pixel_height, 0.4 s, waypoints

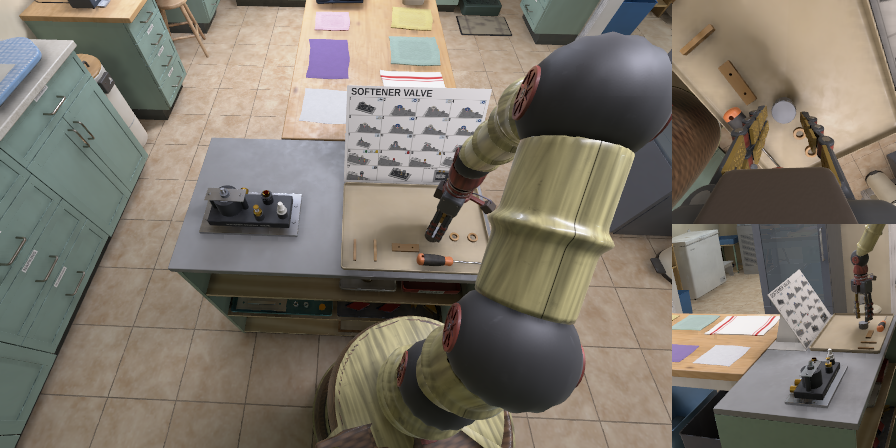R 295 795 472, 0 100 0, 53 0 84, 53. Camera 862, 0 86 52, 100 0 0

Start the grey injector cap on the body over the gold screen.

R434229041
